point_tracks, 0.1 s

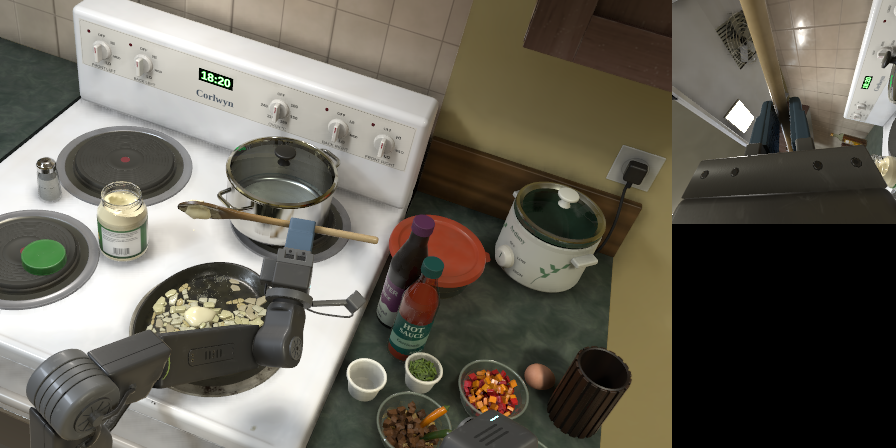R -52 9 1114, 16 -92 35, -6 35 94, 16. Camera 1060, 16 -73 -66
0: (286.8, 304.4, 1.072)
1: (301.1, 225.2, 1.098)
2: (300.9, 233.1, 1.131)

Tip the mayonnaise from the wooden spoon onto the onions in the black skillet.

0: (286.8, 304.4, 1.072)
1: (301.1, 226.9, 1.105)
2: (300.9, 231.4, 1.124)
